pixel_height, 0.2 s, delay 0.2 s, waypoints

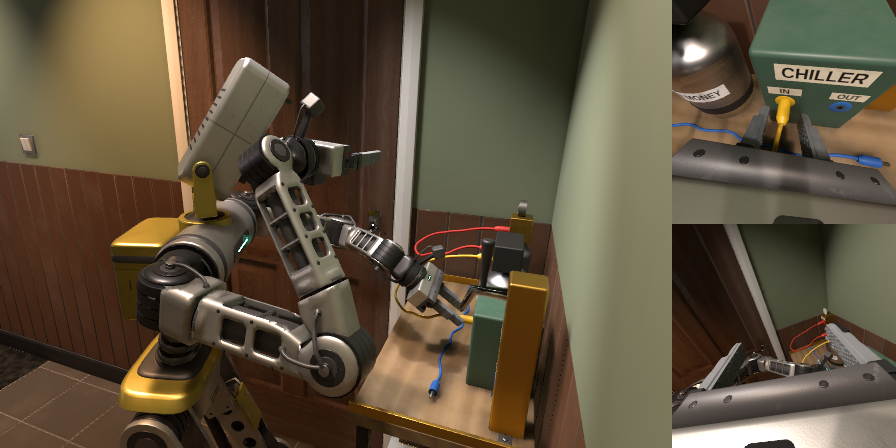R 18 134 795, 56 7 82, 82 4 -57, 110. L 283 516 895, 78 59 -19, -38 20 -90, 40. Base. Camera 621, 0 32 95, 100 0 0

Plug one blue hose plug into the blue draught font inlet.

R345151488 L448315115498519502503 B500500500
